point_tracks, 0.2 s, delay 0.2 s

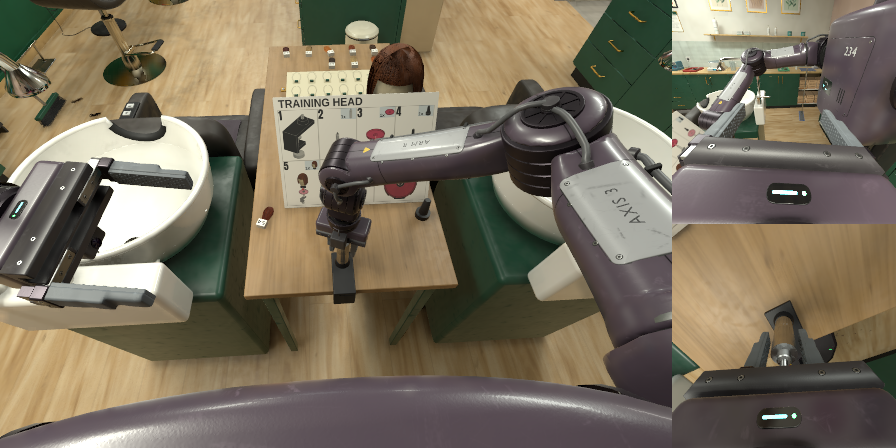R 16 59 763, 0 55 84, 95 25 -17, 40. L -163 8 293, 100 8 3, -6 87 -48, 110. Base. Head -3 57. Camera 756, 0 -55 -84
0: (342.7, 219.8, 0.662)
1: (329.9, 244.2, 0.768)
2: (354.0, 250.9, 0.758)
10: (23.8, 221.1, 0.289)
11: (132.0, 301.6, 0.261)
12: (178.4, 175.1, 0.324)
base: (0.000, 0.000, 0.000)
head: (-0.060, 0.991)

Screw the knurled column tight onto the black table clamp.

0: (342.9, 219.7, 0.662)
1: (330.9, 253.3, 0.754)
2: (352.4, 241.8, 0.771)
10: (23.7, 220.9, 0.289)
11: (132.1, 301.6, 0.261)
12: (178.5, 175.0, 0.324)
head: (-0.063, 0.990)
